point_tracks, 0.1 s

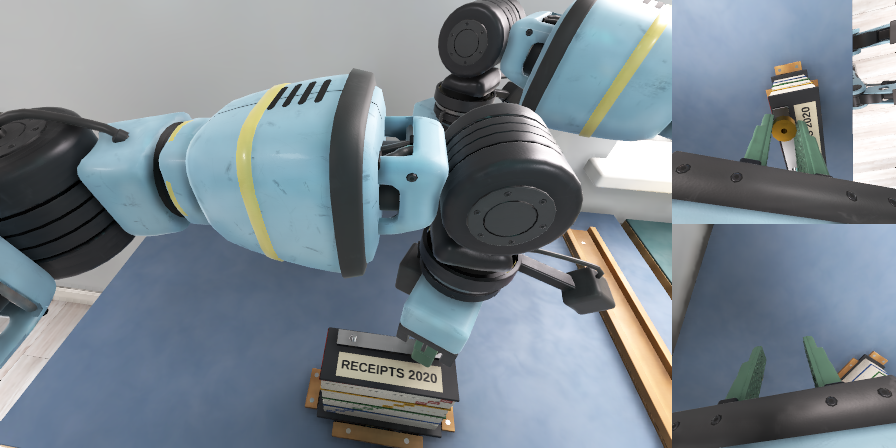R 153 -53 497, -2 72 70, 59 57 -57, 45. L 99 122 343, 0 72 70, -55 58 -60, 26. Base. Head 0 44. Camera 1229, 0 -72 -69
0: (457.7, 113.1, 0.413)
1: (419.8, 177.6, 0.516)
2: (452.8, 199.4, 0.478)
10: (459.0, 268.1, 0.260)
11: (420.7, 357.1, 0.330)
12: (437.2, 322.6, 0.357)
base: (0.000, 0.000, 0.000)
head: (-0.002, 0.768)

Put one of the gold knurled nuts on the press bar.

0: (457.8, 112.9, 0.413)
1: (419.9, 177.4, 0.515)
2: (452.9, 199.3, 0.478)
10: (457.6, 271.3, 0.262)
11: (421.1, 356.4, 0.334)
12: (435.4, 326.6, 0.358)
